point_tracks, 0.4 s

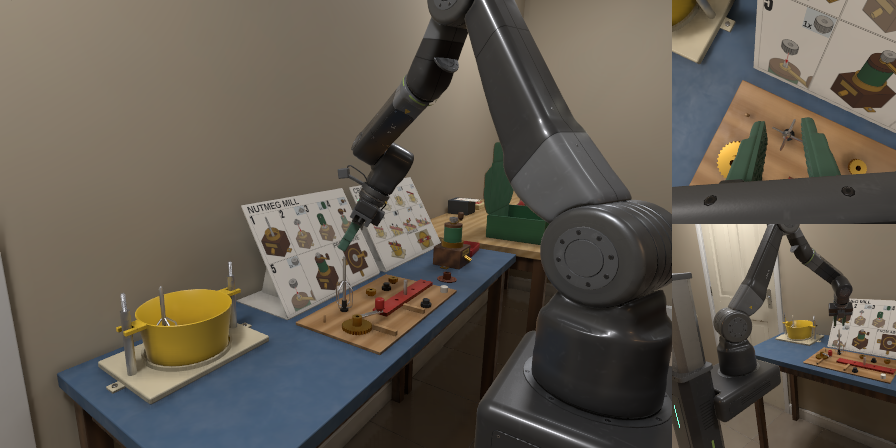R 21 46 981, -49 84 24, 12 -21 97, 30. Base. Camera 434, 0 -98 -21
0: (369.2, 199.7, 0.952)
1: (342.6, 245.0, 0.957)
2: (344.7, 239.7, 1.005)
base: (0.000, 0.000, 0.000)

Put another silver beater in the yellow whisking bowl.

0: (369.3, 211.9, 0.958)
1: (342.6, 256.7, 0.963)
2: (344.7, 250.8, 1.011)
